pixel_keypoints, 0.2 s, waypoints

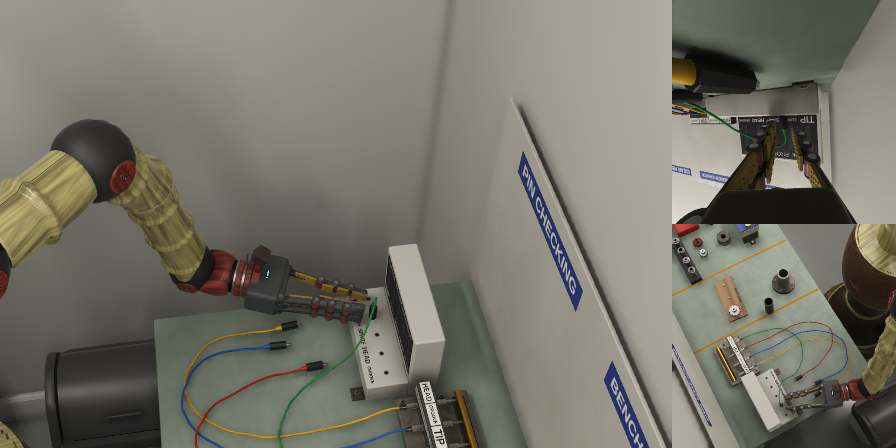R 29 132 1649, 98 21 0, 17 -76 63, 25. Camera 1400, 3 -66 -75

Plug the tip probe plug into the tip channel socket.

R440565500500624498510590492
